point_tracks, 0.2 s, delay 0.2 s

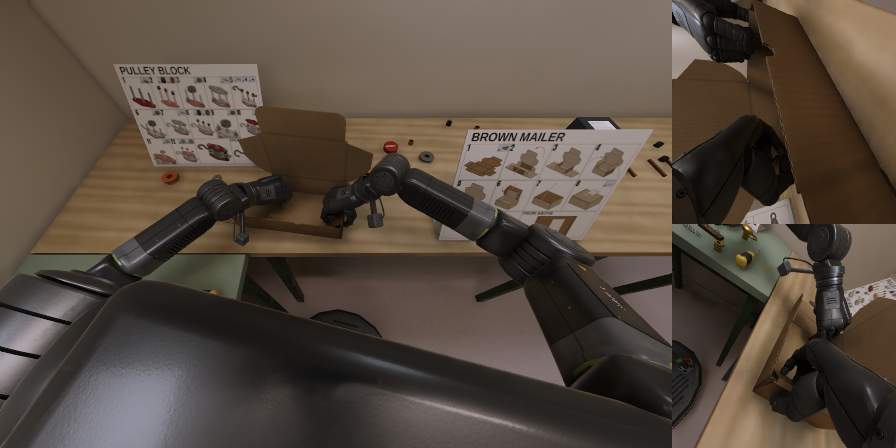R 4 -4 628, -1 51 86, -99 -14 8, 19, tips 15 23 124, 15 70 125, 7 43 73, -10 40 64, -22 39 59. L -178 -93 696, -14 -20 97, -98 16 -11, 0, tips 18 -37 106, 19 -50 108, 6 -45 63, -10 -43 56, -21 -42 51. Base. Head 14 59. Camera 595, 0 -51 -86
0: (337.0, 195.1, 0.525)
1: (343.3, 222.5, 0.627)
2: (329.7, 220.6, 0.630)
3: (0.015, 0.023, 0.124)
4: (0.015, 0.070, 0.125)
5: (0.007, 0.043, 0.073)
6: (-0.010, 0.040, 0.064)
7: (-0.022, 0.039, 0.059)
10: (272.9, 196.1, 0.580)
11: (274.5, 193.4, 0.695)
12: (281.0, 192.5, 0.698)
13: (0.018, -0.037, 0.106)
14: (0.019, -0.050, 0.108)
15: (0.006, -0.045, 0.063)
16: (-0.010, -0.043, 0.056)
17: (-0.021, -0.042, 0.051)
base: (0.000, 0.000, 0.000)
head: (0.238, 1.038)

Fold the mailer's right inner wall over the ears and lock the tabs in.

0: (337.0, 194.9, 0.526)
1: (340.0, 221.8, 0.628)
2: (333.0, 220.8, 0.630)
3: (0.016, 0.035, 0.122)
4: (0.016, 0.058, 0.123)
5: (0.007, 0.043, 0.071)
6: (-0.010, 0.040, 0.062)
7: (-0.021, 0.040, 0.056)
10: (273.1, 197.3, 0.585)
11: (274.5, 194.5, 0.700)
12: (281.0, 193.6, 0.703)
13: (0.022, -0.060, 0.089)
14: (0.024, -0.029, 0.090)
16: (-0.010, -0.042, 0.056)
head: (0.238, 1.036)
